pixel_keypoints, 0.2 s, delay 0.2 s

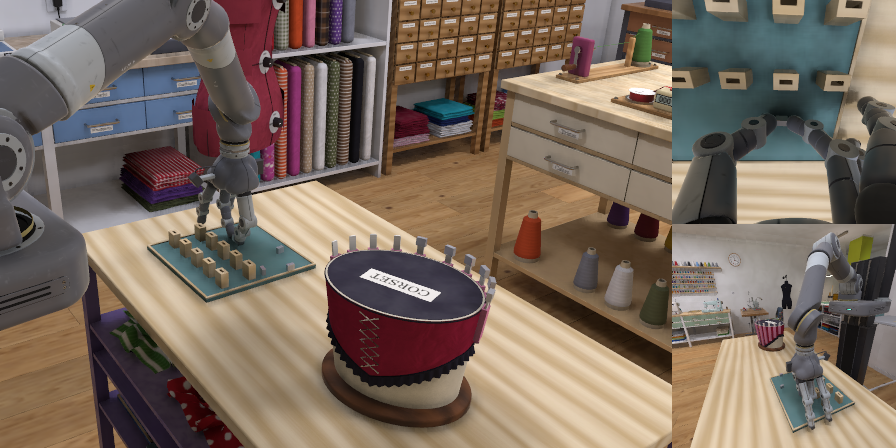R -215 14 1621, -6 90 44, -58 -39 72, 11, tips 0 -21 176, 30 95 176, 0 13 178, -30 95 176. Base. Camera 1520, 4 -91 -42

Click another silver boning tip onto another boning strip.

R398433500401513503396507498t500504499i500499500m500494498r500500500 B500500500
